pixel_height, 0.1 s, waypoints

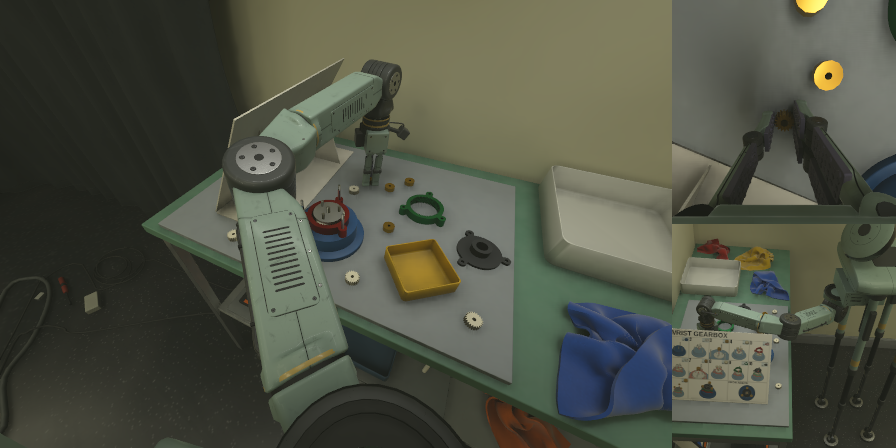R 94 426 611, 0 100 0, 8 0 -100, 21. Base. Head 18 45. Camera 459, 0 71 71, 100 0 0

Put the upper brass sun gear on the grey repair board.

R369176033500501500505 B500500500 E496499
